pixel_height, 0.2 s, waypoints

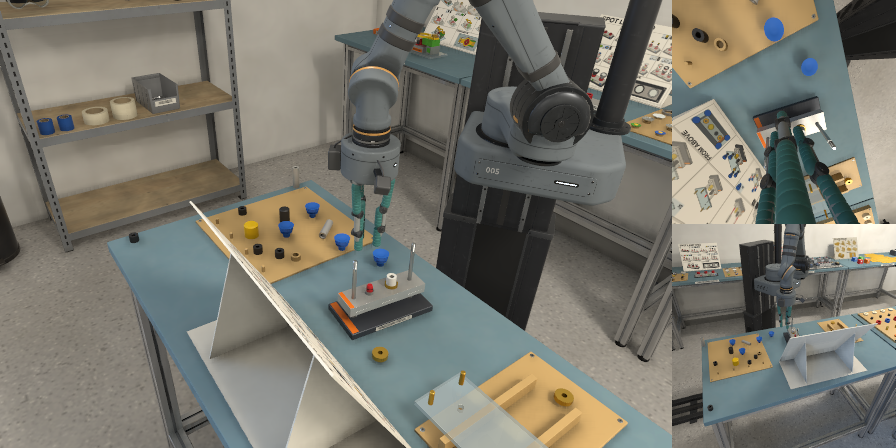R 66 549 817, 0 100 0, 60 0 80, 28. Base. Camera 678, 1 54 84, 100 -2 0

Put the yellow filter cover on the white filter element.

R342230123500500500519 B500500500
